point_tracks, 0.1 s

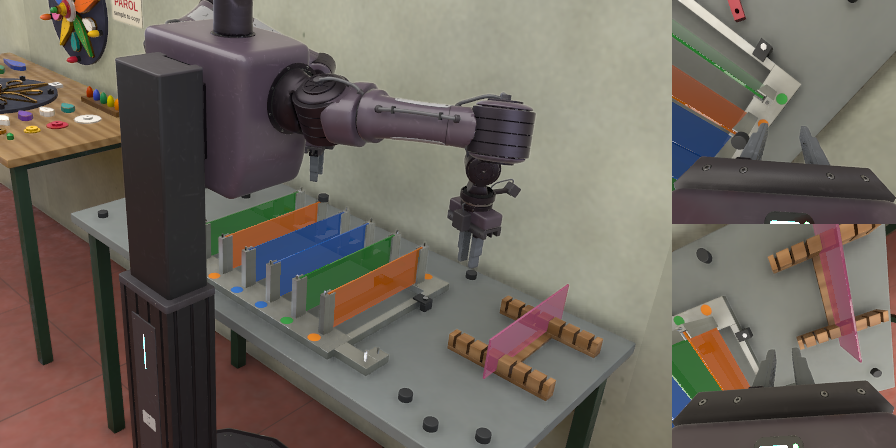R 274 71 1515, -5 90 44, 52 40 -76, 22. L -53 -136 1962, -5 90 44, 22 -42 88, 45. Base. Camera 891, 6 -90 -44
0: (475.2, 204.9, 1.462)
1: (460.6, 253.1, 1.531)
2: (474.0, 261.9, 1.499)
10: (317.3, 129.7, 1.910)
11: (318.3, 168.0, 1.991)
12: (312.4, 176.6, 1.933)
base: (0.000, 0.000, 0.000)

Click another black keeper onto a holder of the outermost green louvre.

0: (475.1, 205.1, 1.462)
1: (460.5, 253.3, 1.531)
2: (473.9, 262.1, 1.499)
10: (304.1, 128.3, 1.938)
11: (307.2, 166.5, 2.017)
12: (297.5, 174.3, 1.962)
